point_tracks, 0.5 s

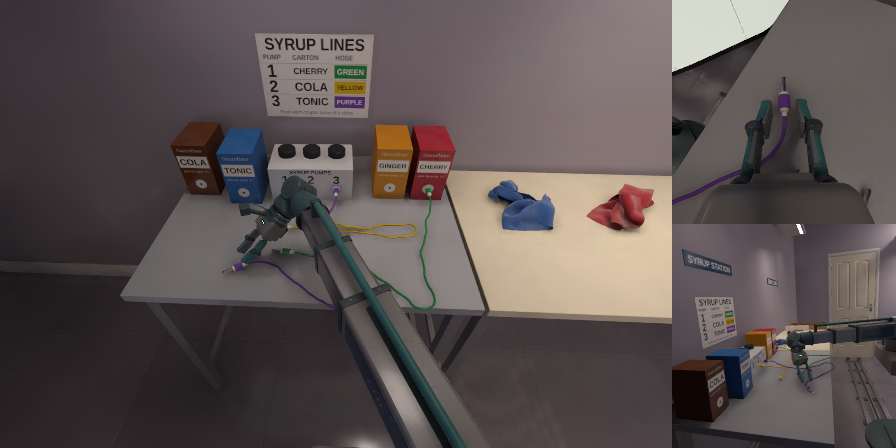R -248 81 850, -67 71 22, -45 -63 64, 30. Base. Head 2 44. Camera 1523, 0 -72 -70
0: (272.0, 221.3, 0.823)
1: (247.2, 258.8, 0.834)
2: (242.3, 246.2, 0.866)
base: (0.000, 0.000, 0.000)
head: (0.036, 0.773)

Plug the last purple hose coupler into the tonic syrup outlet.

0: (266.2, 232.3, 0.838)
1: (241.8, 269.0, 0.848)
2: (237.2, 256.2, 0.881)
head: (0.037, 0.773)
